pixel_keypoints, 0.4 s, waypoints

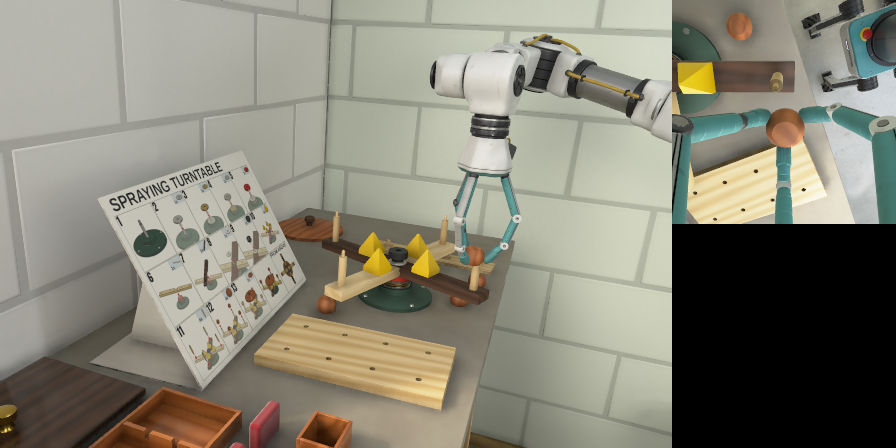R 232 53 928, -5 95 30, 31 30 -90, 31, tips 0 -21 198, 20 11 199, -19 11 199. Base. Camera 1270, 5 -95 -30

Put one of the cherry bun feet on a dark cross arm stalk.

R655381513640480505651489520t500508497i487493496m512494496 B499500499
